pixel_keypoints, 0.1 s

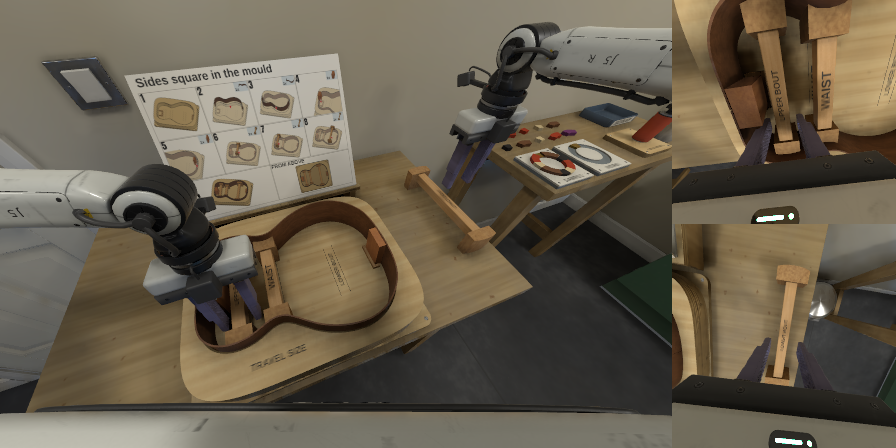R 300 -110 551, 0 64 77, 94 -27 23, 48. L -175 169 411, 6 76 65, 94 -27 22, 46. Base. Head 0 50. Camera 478, 0 -64 -77

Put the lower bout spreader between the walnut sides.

R641370520 L374572474 B500500500
